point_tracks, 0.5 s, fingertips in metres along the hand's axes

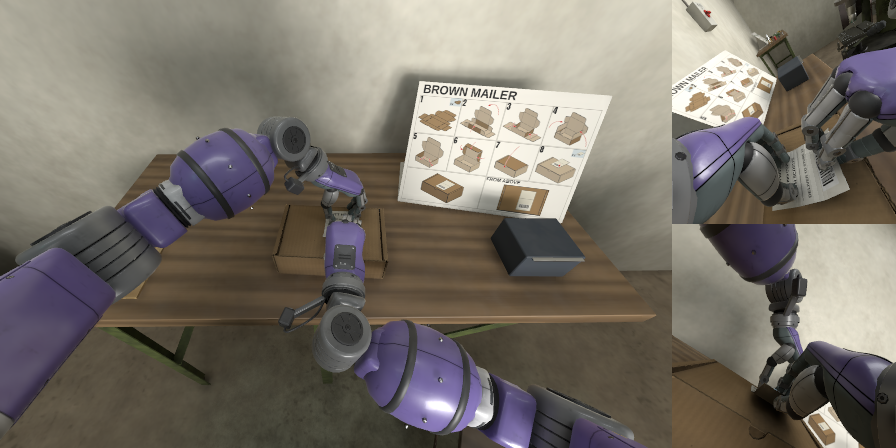R 8 21 526, 6 -14 99, 6 -99 -14, 0, tips 15 38 124, 22 52 125, 4 53 125, -12 49 120. L 16 -17 584, -1 67 74, -97 17 -18, 31, tips 15 -23 124, 21 -69 125, 4 -69 125, -13 -70 122. Base. Head 0 48. Camera 1307, 0 -67 -74
0: (335.8, 247.2, 0.407)
1: (338.8, 238.5, 0.527)
2: (339.4, 228.7, 0.524)
3 thumb: (0.015, 0.038, 0.124)
4 index: (0.022, 0.052, 0.125)
5 middle: (0.004, 0.053, 0.125)
6 ring: (-0.012, 0.049, 0.120)
10: (344.2, 171.2, 0.495)
11: (330.9, 217.1, 0.579)
12: (352.9, 213.3, 0.588)
13 thumb: (0.015, -0.023, 0.124)
14 index: (0.021, -0.069, 0.125)
15 middle: (0.004, -0.069, 0.125)
16 ring: (-0.013, -0.070, 0.122)
base: (0.000, 0.000, 0.000)
head: (0.000, 0.839)

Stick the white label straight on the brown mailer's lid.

0: (335.9, 246.8, 0.407)
1: (338.4, 245.0, 0.529)
2: (339.9, 221.6, 0.523)
3 thumb: (0.015, 0.021, 0.123)
4 index: (0.021, 0.065, 0.125)
5 middle: (0.004, 0.065, 0.125)
6 ring: (-0.012, 0.065, 0.122)
10: (343.6, 173.8, 0.500)
11: (330.0, 219.0, 0.583)
12: (352.3, 215.2, 0.593)
13 thumb: (0.015, -0.023, 0.125)
14 index: (0.021, -0.072, 0.126)
15 middle: (0.004, -0.071, 0.126)
head: (0.000, 0.837)
